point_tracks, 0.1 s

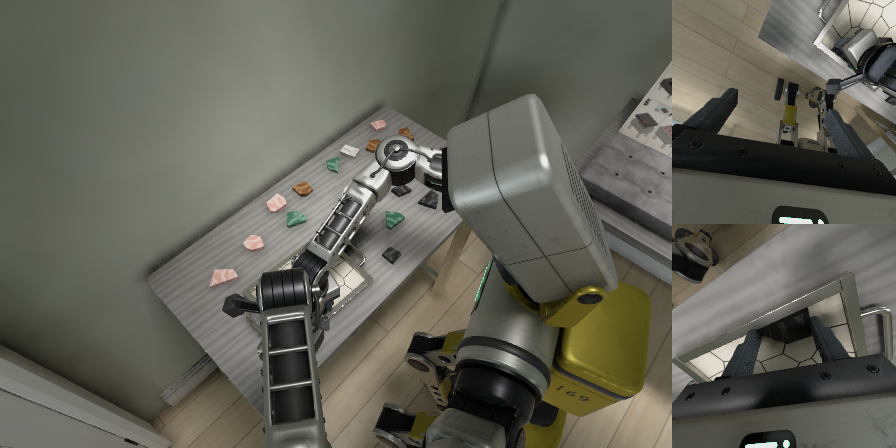R -50 211 993, 0 58 81, -87 41 -29, 64. L -63 208 692, 0 58 82, 46 -72 51, 110. Base. Camera 1766, 0 -58 -82
0: (311.4, 289.3, 0.895)
1: (329.1, 304.2, 1.005)
2: (297.8, 320.8, 0.981)
10: (290.2, 321.4, 0.594)
11: (315.6, 316.4, 0.725)
12: (275.4, 386.2, 0.658)
base: (0.000, 0.000, 0.000)

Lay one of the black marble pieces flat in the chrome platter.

0: (311.4, 289.3, 0.895)
1: (331.9, 302.8, 1.007)
2: (294.9, 322.3, 0.979)
10: (290.2, 321.3, 0.594)
11: (315.6, 316.4, 0.725)
12: (275.4, 386.2, 0.658)
